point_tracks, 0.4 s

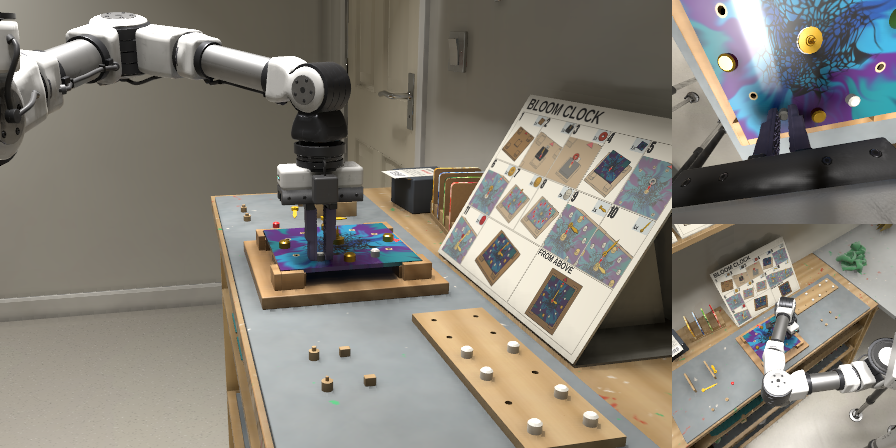R -22 37 956, 0 96 27, 98 -6 21, 11. Base. Camera 1182, 0 -96 -27
0: (318.8, 164.9, 0.924)
1: (308.2, 250.2, 0.953)
2: (330.3, 248.8, 0.959)
base: (0.000, 0.000, 0.000)

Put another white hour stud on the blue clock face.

0: (318.6, 164.8, 0.924)
1: (303.9, 250.5, 0.952)
2: (334.4, 248.4, 0.961)
